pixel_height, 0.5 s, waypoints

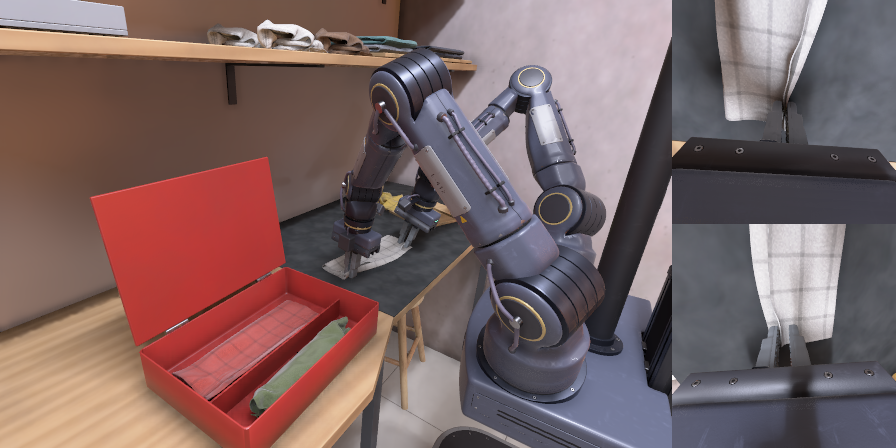R 206 445 977, -23 95 20, -73 -30 62, 12. L 48 455 815, -9 99 8, 74 12 -66, 5. Base. Camera 471, 1 38 93, 100 -2 0

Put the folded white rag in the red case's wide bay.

R406236045499501499529 L351265030500500501502 B500500500
